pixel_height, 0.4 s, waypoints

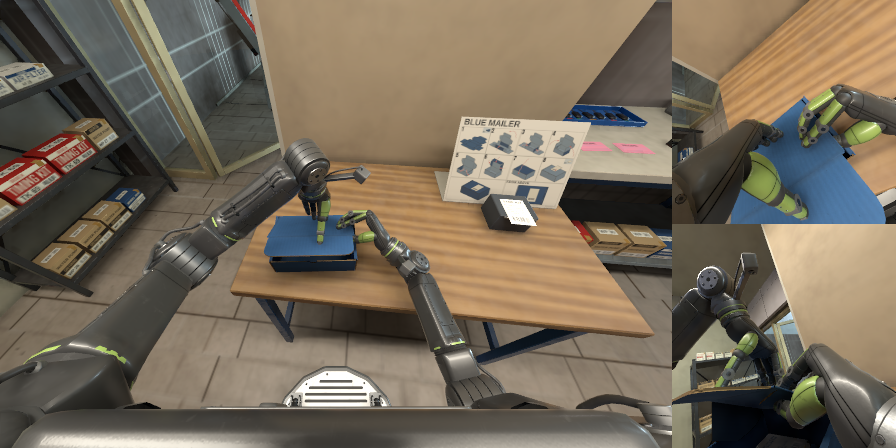R 11 465 387, -98 13 15, 2 -69 72, 2, tips 9 24 123, 20 39 121, 5 44 122, -14 50 123, -28 55 109. L -36 458 371, -1 93 -36, -2 -36 -93, 96, tips 14 11 123, 21 -106 124, 4 -106 125, -13 -106 122, -27 -101 104. Base. Head 0 50. Camera 623, 0 77 64, 100 0 0

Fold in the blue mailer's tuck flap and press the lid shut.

R339222159504501501498t514539484i499495497m501493495r504489494l500498500 L321229157501495500499t500497501i500500500m500500500r500499500l499497498 B500500500
